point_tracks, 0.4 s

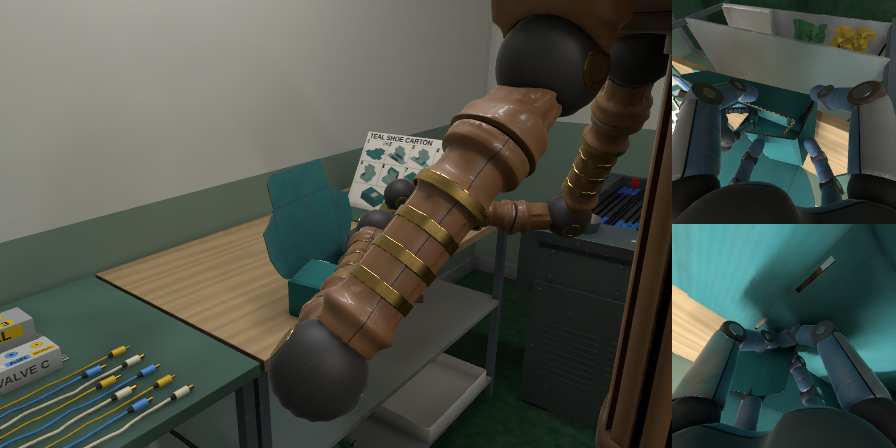R 39 149 1469, -42 77 48, -55 20 -81, 3, tips 0 -19 172, 11 -11 169, 0 4 174, -9 -5 178. L 63 164 1220, -5 53 85, 15 84 -52, 107, tips 0 62 179, 62 0 179, -3 -65 179, -62 0 179. Base. Camera 642, -1 -94 -33
0: (369.7, 245.0, 1.411)
1: (351.8, 277.6, 1.478)
2: (347.2, 280.1, 1.460)
3: (0.000, -0.019, 0.172)
4: (0.011, -0.011, 0.169)
5: (0.000, 0.004, 0.174)
6: (-0.009, -0.005, 0.178)
10: (368.5, 272.5, 1.118)
11: (368.4, 324.0, 1.187)
12: (358.3, 271.8, 1.253)
13: (0.000, 0.062, 0.179)
14: (0.062, 0.000, 0.179)
15: (-0.003, -0.065, 0.179)
16: (-0.062, 0.000, 0.179)
base: (0.000, 0.000, 0.000)

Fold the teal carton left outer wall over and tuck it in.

0: (370.4, 250.8, 1.414)
1: (351.5, 283.5, 1.477)
2: (347.5, 285.5, 1.461)
3: (0.000, -0.004, 0.163)
4: (-0.007, 0.000, 0.155)
5: (0.000, -0.029, 0.146)
6: (0.030, 0.000, 0.144)
10: (357.9, 272.4, 1.136)
11: (355.3, 322.3, 1.206)
12: (348.4, 271.8, 1.270)
14: (0.061, 0.000, 0.178)
15: (0.003, -0.061, 0.179)
